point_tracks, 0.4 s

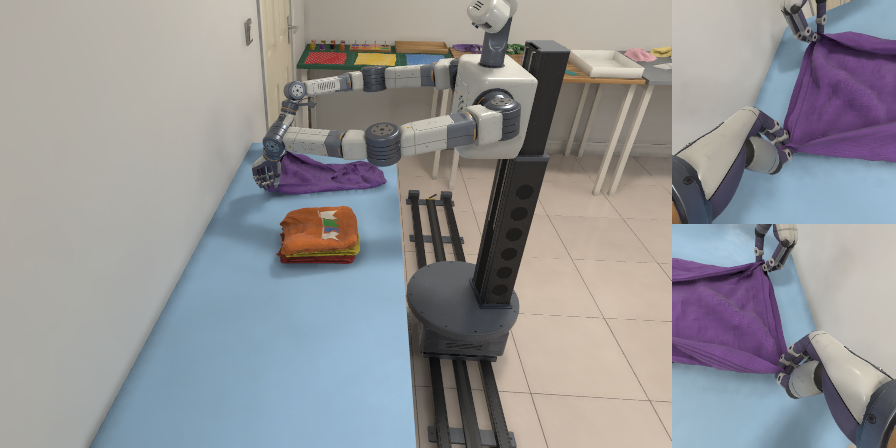R -188 -277 1827, 10 81 57, -64 50 -59, 0, tips 16 43 122, 20 58 125, 4 56 124, -12 54 122, -28 56 109. L -207 -129 1605, 10 85 51, 62 35 -70, 0, tips 17 -42 122, 21 -58 125, 4 -56 125, -13 -52 122, -27 -54 109. Base. Camera 816, 1 -84 -55
0: (280.0, 120.0, 1.758)
1: (287.2, 148.6, 1.833)
2: (283.5, 150.7, 1.821)
3: (0.016, 0.043, 0.122)
4: (0.020, 0.058, 0.125)
5: (0.004, 0.056, 0.124)
6: (-0.012, 0.054, 0.122)
7: (-0.028, 0.056, 0.109)
10: (266.7, 150.6, 1.543)
11: (274.4, 185.0, 1.598)
12: (271.2, 183.3, 1.612)
13: (0.017, -0.042, 0.122)
14: (0.021, -0.058, 0.125)
15: (0.004, -0.056, 0.125)
16: (-0.013, -0.052, 0.122)
17: (-0.027, -0.054, 0.109)
base: (0.000, 0.000, 0.000)

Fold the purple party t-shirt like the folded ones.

0: (279.8, 120.1, 1.760)
1: (287.2, 148.5, 1.835)
2: (283.5, 150.7, 1.823)
3: (0.016, 0.052, 0.118)
4: (0.020, 0.050, 0.122)
5: (0.004, 0.054, 0.123)
10: (266.4, 150.8, 1.542)
11: (274.4, 185.3, 1.596)
12: (271.3, 183.5, 1.611)
13: (0.017, -0.053, 0.118)
14: (0.020, -0.049, 0.122)
15: (0.005, -0.053, 0.123)
16: (-0.013, -0.053, 0.122)
